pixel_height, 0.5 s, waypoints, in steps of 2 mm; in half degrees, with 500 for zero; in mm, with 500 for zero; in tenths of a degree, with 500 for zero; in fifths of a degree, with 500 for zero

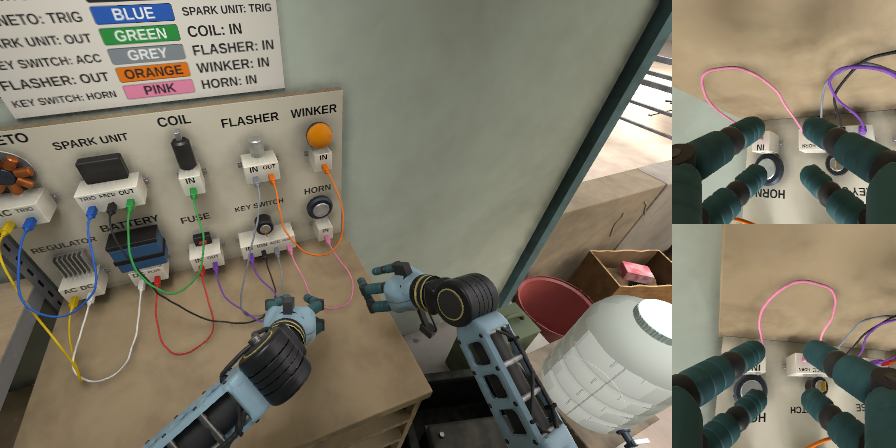R 77 522 413, -50 62 61, -77 0 -64, 23, tips 19 -20 131, 19 20 132, -19 20 131, -19 -20 131. L -74 526 359, 0 61 79, -100 0 0, 23, tips 19 19 131, 19 -20 131, -19 -19 131, -19 19 131. Base. Head 0 41. Camera 1460, 0 66 75, 100 0 0

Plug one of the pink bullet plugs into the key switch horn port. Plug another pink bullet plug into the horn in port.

R373283469500500500500t500500499i500500500m500500500r500500500 L294307469500501500499t500500500i500499500m500500500r500500500 B500500500 E500500
